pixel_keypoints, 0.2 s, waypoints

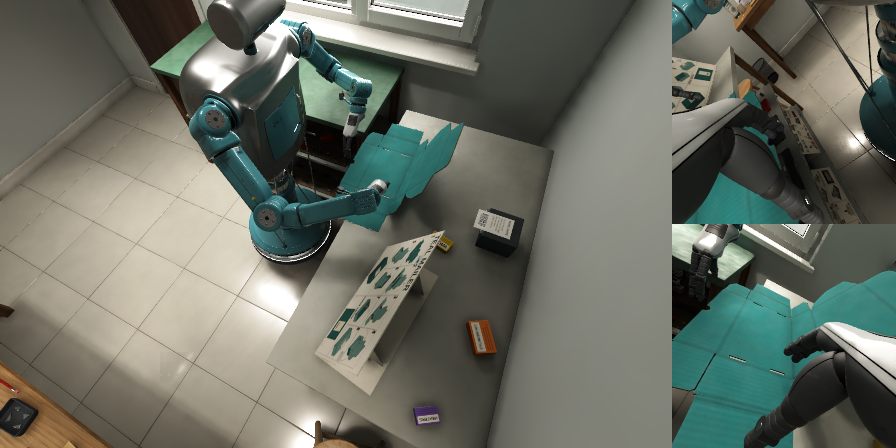R 123 -89 1144, -6 29 95, 66 -71 26, 96, tips 15 -12 123, 21 105 124, 4 107 126. L 66 -328 1356, 13 50 86, 37 -83 42, 96, tips 15 12 123, 21 -106 124, 4 -106 125. Base. Camera 1805, -6 -51 -86

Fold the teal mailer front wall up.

R540426529530474515545438524t500500500i500500500m500499500 L503359525517377515506408516t500500501i500500500m500500500 B500500500
